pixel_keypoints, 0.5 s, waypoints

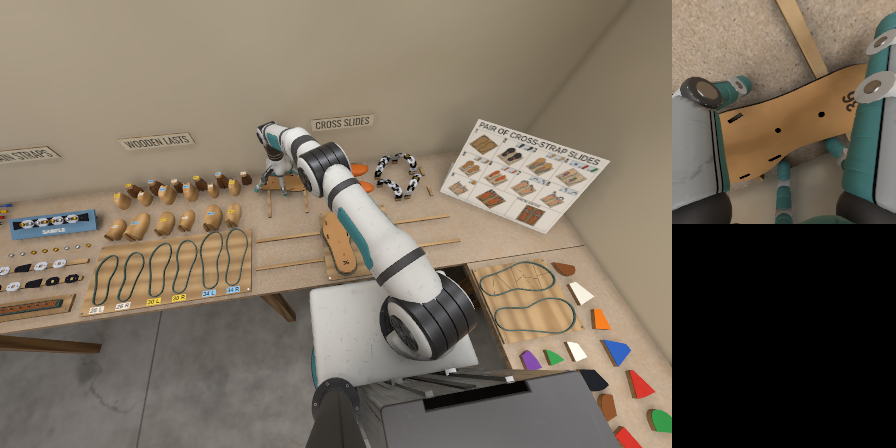R -226 -184 1071, 0 49 87, -20 -85 48, 110, tips 0 -66 147, 113 -37 129, 36 50 147, -36 50 147, -111 -36 131. Base. Camera 862, 0 -49 -87

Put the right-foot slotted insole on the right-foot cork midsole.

R441405500448451504445420496t500507500i500500500m495493500r505493500l498499498 B500500500
